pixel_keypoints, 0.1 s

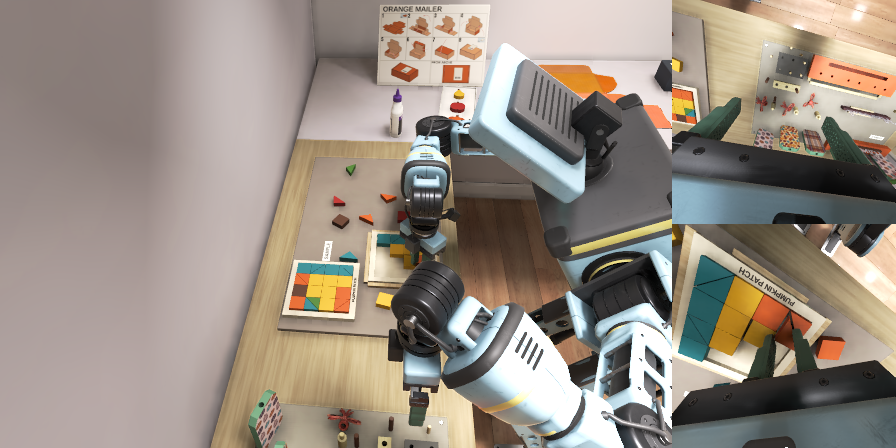R 214 100 1267, 5 71 70, 63 52 -58, 24. L 122 238 756, 4 71 70, -11 70 -70, 110. Base. Camera 1831, -4 -71 -70

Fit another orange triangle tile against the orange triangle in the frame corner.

R587508504578552501587563506 L584667500 B500500500
